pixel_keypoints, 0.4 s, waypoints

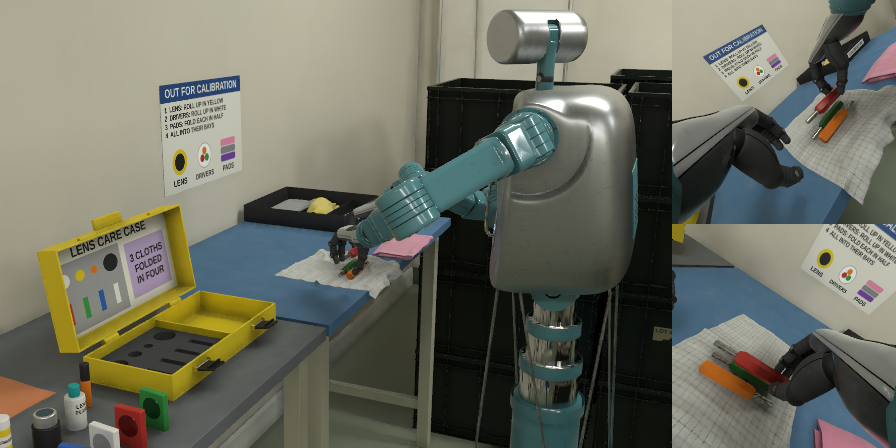R 65 55 2037, -17 98 11, -89 -20 41, 15, tips 16 32 124, 22 61 124, 5 63 125. L 28 95 1859, -14 80 58, 63 53 -57, 39, tips 15 -20 124, 21 -74 125, 4 -74 125. Base. Camera 1462, 1 -97 -26

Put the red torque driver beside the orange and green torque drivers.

R532467497527536499520533496t502522492i499488496m500491496 L521500499521571498503548500t500500500i500500500m500500500 B500500500
